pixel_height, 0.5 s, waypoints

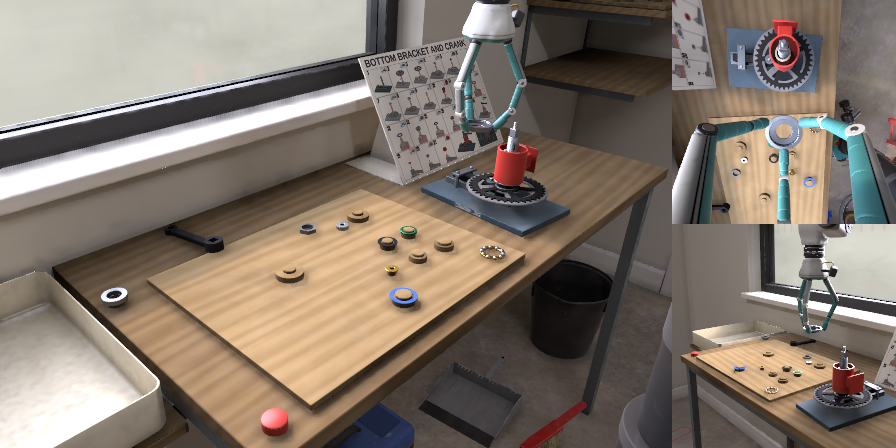R 256 317 1013, 0 100 0, 21 0 -98, 51, tips 0 -32 199, 28 16 199, -28 16 199. Base. Camera 532, 0 46 89, 100 0 0

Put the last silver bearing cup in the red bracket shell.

R518107215500500500485t500509498i487493497m513492497 B500500500
